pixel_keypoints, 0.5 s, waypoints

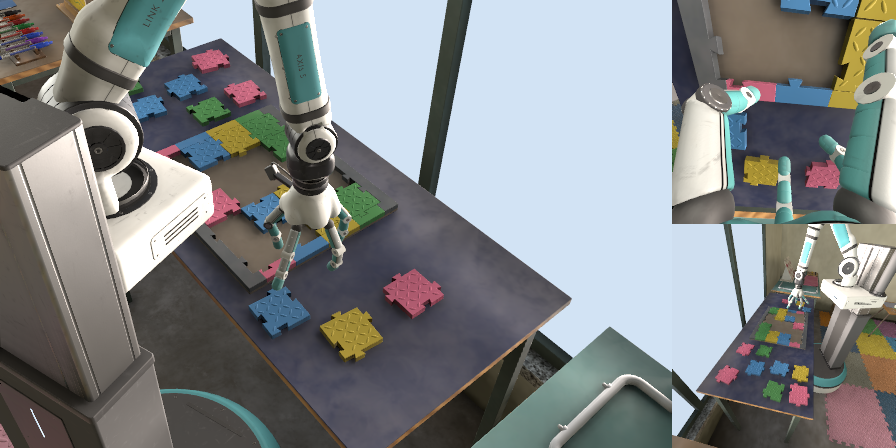R -49 41 1203, -4 72 70, 99 13 -8, 97, tips 0 -57 147, 112 -36 130, 33 46 147, -33 46 147, -110 -36 132. Base. Camera 938, 3 -71 -70

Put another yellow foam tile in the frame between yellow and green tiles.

R512544432477635413540599459t500500500i500500500m500500500r500500500l497499497 B500500500
